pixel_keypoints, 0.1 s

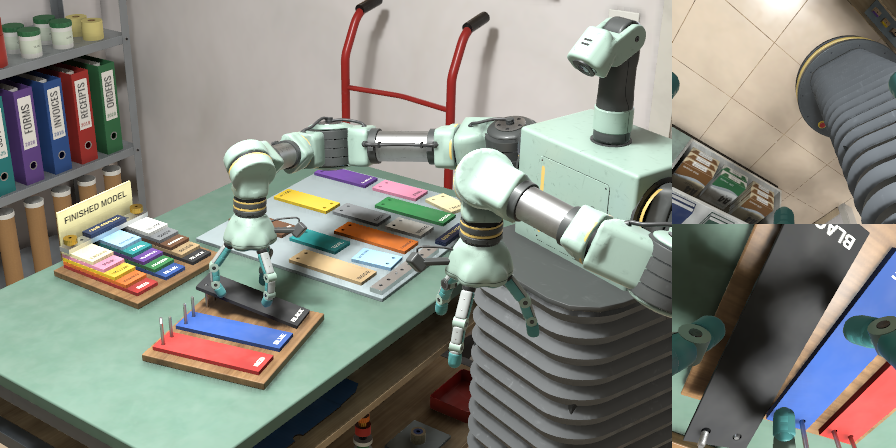R -157 120 1922, -2 94 35, -39 31 -86, 89, tips 0 -52 146, 45 26 147, -45 26 146. L 203 154 1514, 1 90 43, -53 -36 77, 142, tips 0 82 147, 71 -41 147, -71 -41 147. Base. Camera 1840, -1 -90 -43

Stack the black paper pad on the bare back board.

R416505495427576498400612499t500499499i500500500m500500500 L642547500604622500675695500 B500500500
